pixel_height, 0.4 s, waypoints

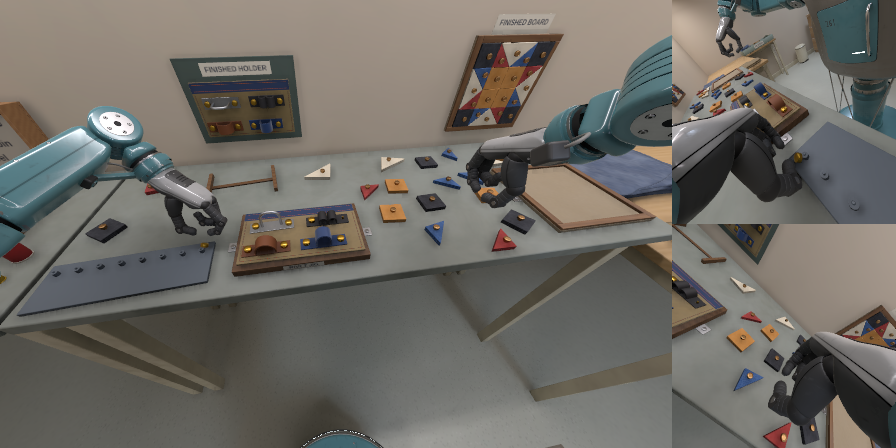R 253 249 309, 0 100 0, -15 0 99, 4, tips 18 33 107, 18 61 108, 6 44 74. L -275 351 308, -1 96 -27, -100 0 3, 11, tips 18 -28 106, 18 -66 108, 6 -44 74. Base. Head -9 46. Camera 381, 0 72 70, 100 0 0

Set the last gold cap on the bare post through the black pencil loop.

R479196132500500500499t500500500i500500500m500499500 L203242020500501500501t500500500i500500500m500500500
